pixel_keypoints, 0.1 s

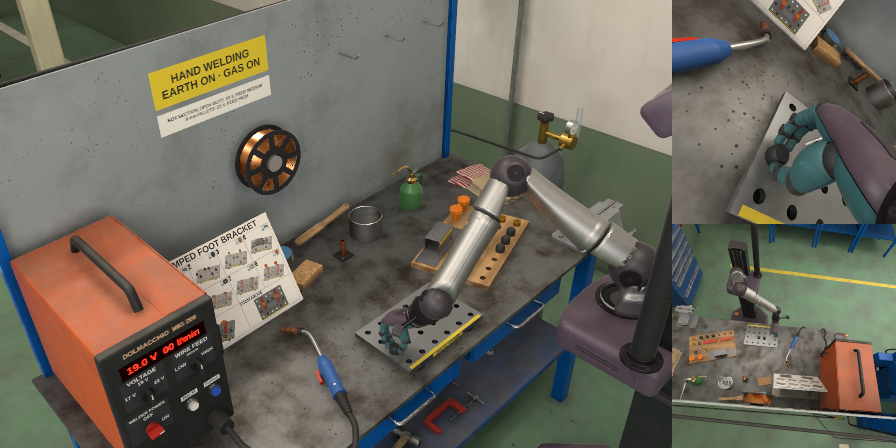R 155 317 1794, 5 82 57, -68 -39 62, 20, tips 15 30 124, 24 66 125, 7 65 124, -10 43 56, -22 41 51. Base. Camera 1332, -5 -82 -57

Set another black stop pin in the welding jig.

R558630501562685503555677498t501516495i499491498m500492498r500500500l501499501
